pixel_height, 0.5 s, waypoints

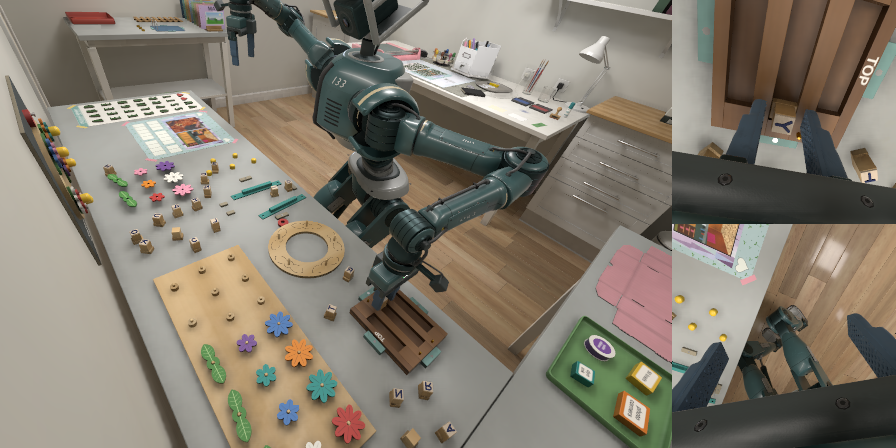R -277 316 1163, 0 100 1, 22 -1 98, 110. L 178 559 395, 0 100 0, -77 0 -64, 33. Base. Camera 598, 9 66 74, 99 -13 0

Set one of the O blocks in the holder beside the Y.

L386290069500500500501 B500500500
